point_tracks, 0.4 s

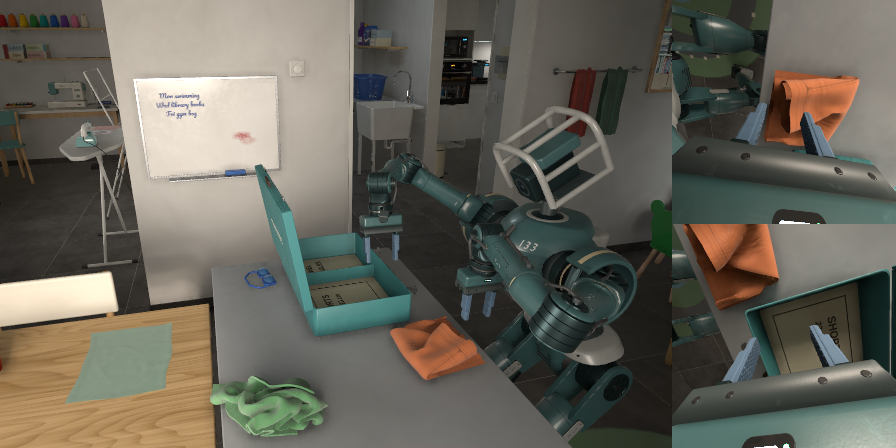R 128 93 1352, 4 98 20, -97 8 -22, 70. L 344 218 1182, -2 91 42, -97 9 -24, 49. Base. Camera 1550, 0 -93 -36
0: (379.8, 214.0, 1.328)
1: (395.6, 254.4, 1.362)
2: (365.3, 257.5, 1.342)
10: (482.2, 269.2, 1.132)
11: (462.5, 313.5, 1.174)
12: (487.5, 309.6, 1.191)
base: (0.000, 0.000, 0.000)

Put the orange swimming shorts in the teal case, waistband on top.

0: (379.7, 214.0, 1.328)
1: (395.6, 254.4, 1.362)
2: (365.2, 257.5, 1.342)
10: (470.3, 268.2, 1.090)
11: (448.0, 314.0, 1.133)
12: (478.3, 309.1, 1.152)
